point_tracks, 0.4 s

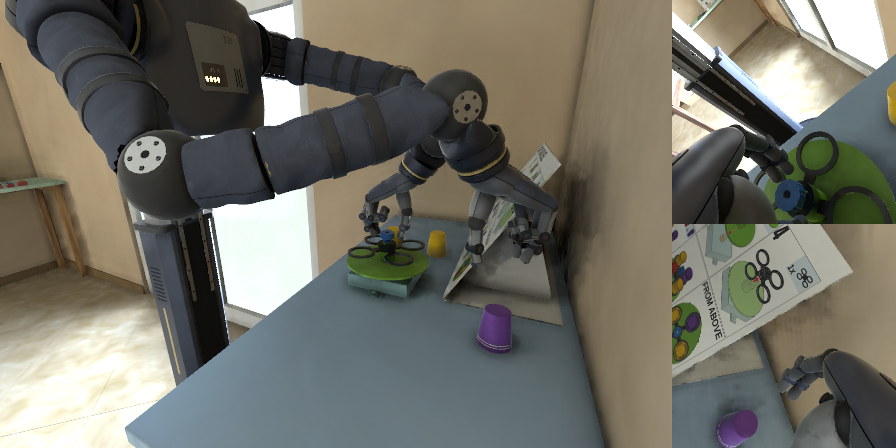R 228 42 444, 3 95 31, 97 -10 22, 56, tips 15 12 124, 24 83 125, 6 82 125, -10 41 66, -21 39 60. L 109 16 676, 4 95 30, 84 13 -52, 40, tips 16 -19 124, 23 -74 125, 6 -74 125, -10 -40 66, -21 -40 59. Base. Camera 336, -4 -95 -30
0: (511.1, 166.6, 0.407)
1: (475.3, 256.7, 0.436)
2: (521.9, 250.0, 0.452)
3: (0.015, 0.012, 0.124)
4: (0.024, 0.083, 0.125)
5: (0.006, 0.082, 0.125)
6: (-0.010, 0.041, 0.066)
7: (-0.021, 0.039, 0.060)
10: (387.1, 174.0, 0.639)
11: (400.1, 232.6, 0.660)
12: (373.6, 228.6, 0.691)
13: (0.016, -0.019, 0.124)
14: (0.023, -0.074, 0.125)
15: (0.006, -0.074, 0.125)
16: (-0.010, -0.040, 0.066)
17: (-0.021, -0.040, 0.059)
base: (0.000, 0.000, 0.000)

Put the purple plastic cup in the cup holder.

0: (510.3, 207.0, 0.429)
1: (476.8, 290.3, 0.458)
2: (522.4, 283.0, 0.472)
4: (0.024, 0.082, 0.125)
10: (386.7, 172.9, 0.638)
11: (399.5, 228.0, 0.681)
12: (372.6, 231.1, 0.669)
13: (0.016, -0.018, 0.124)
15: (0.006, -0.073, 0.125)
17: (-0.021, -0.039, 0.060)
